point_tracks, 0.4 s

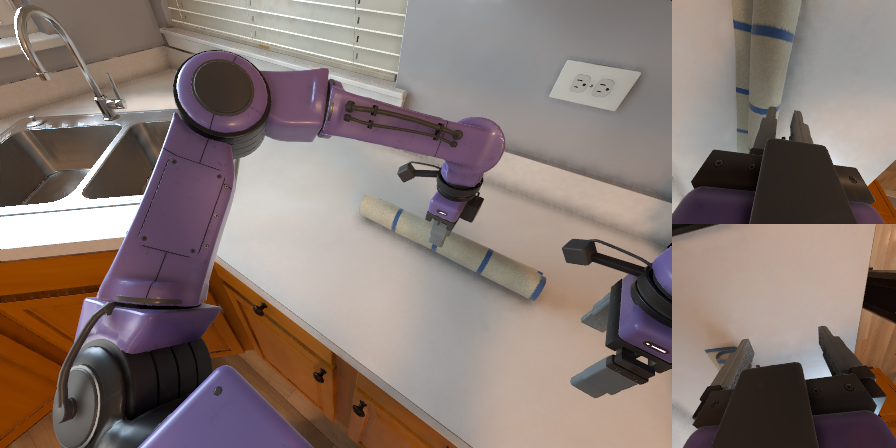R 344 170 392, 0 70 71, -60 57 -56, 94. L 209 21 586, 6 65 76, -60 63 -49, 23. Base. Camera 508, 0 -70 -71
0: (663.6, 304.6, 0.307)
1: (596.2, 317.9, 0.424)
2: (587.2, 387.5, 0.360)
10: (454.5, 189.3, 0.495)
11: (434.6, 240.3, 0.575)
12: (443.7, 226.5, 0.596)
base: (0.000, 0.000, 0.000)

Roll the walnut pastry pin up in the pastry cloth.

0: (663.4, 304.3, 0.307)
1: (596.1, 317.6, 0.424)
2: (587.1, 387.1, 0.360)
10: (452.2, 194.4, 0.499)
11: (432.6, 244.5, 0.579)
12: (441.8, 230.7, 0.600)
